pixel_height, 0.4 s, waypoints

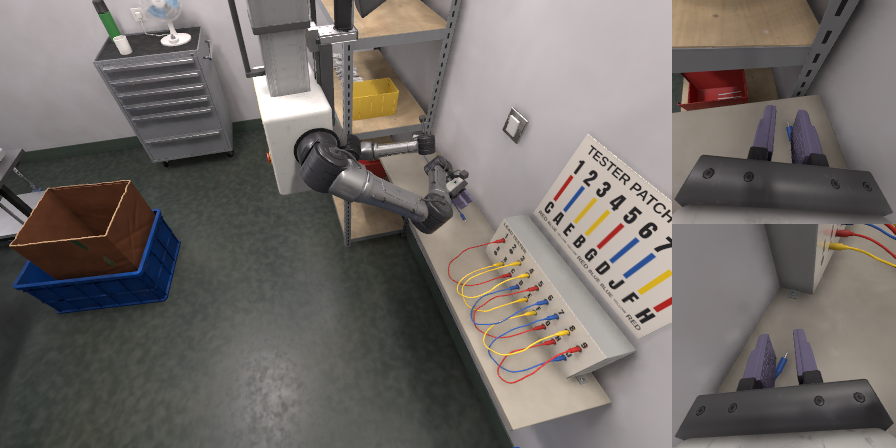R 474 903 839, 61 47 -64, -73 0 -69, 24. L 373 904 1252, 9 47 88, 99 0 -11, 21. Base. Camera 1004, -2 77 64, 100 3 0

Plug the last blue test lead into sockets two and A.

R463207053500523500500 L423145053500485500500 B500500500
